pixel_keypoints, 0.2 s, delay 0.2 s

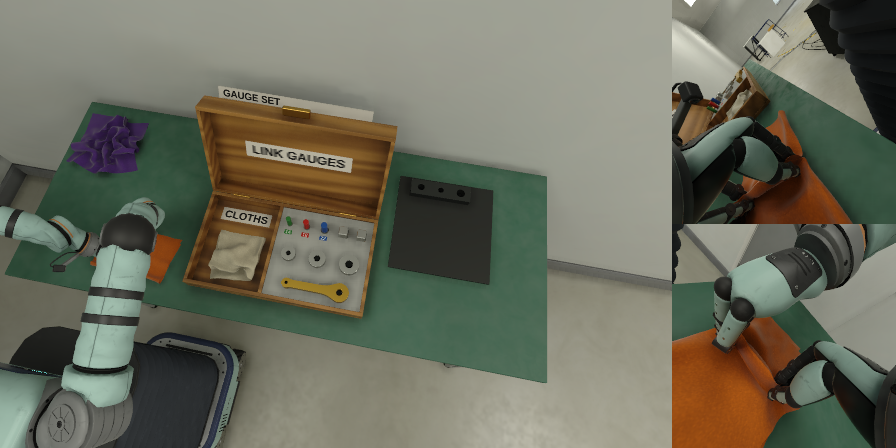R -577 37 1154, 0 36 93, -98 -18 7, 0, tips 13 29 105, 18 41 105, 4 41 105. L -595 117 1124, 0 36 93, -98 -18 7, 0, tips 12 -29 105, 18 -41 105, 3 -42 106. Base. Camera 1107, 0 -36 -93

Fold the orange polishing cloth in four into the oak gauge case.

R276486466301511469295509469t503526489i497484492m500493497 L262534464282552468291555467t503473489i497516492m501509495 B500500500
